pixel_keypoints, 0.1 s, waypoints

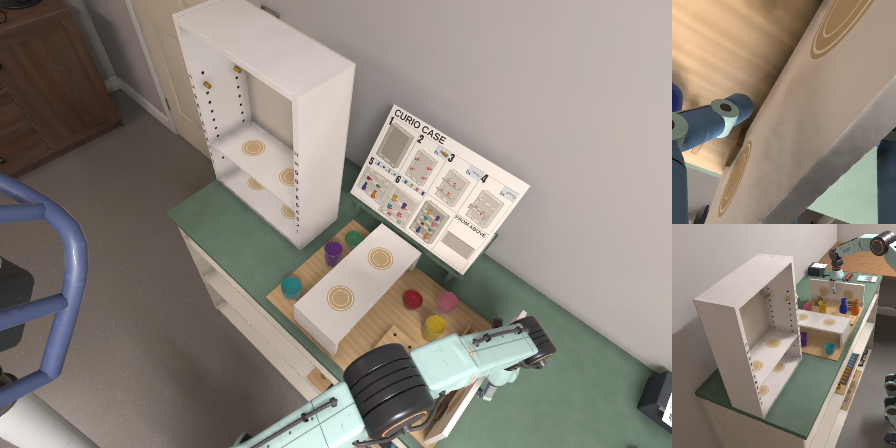R 348 366 950, -7 57 82, 74 58 -35, 50, tips 0 -33 147, 28 16 147, -29 17 147. Base. Camera 1071, 7 -57 -82

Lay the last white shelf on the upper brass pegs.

R658704510626708511653742508t500500499i500500500m500500500 B501500500
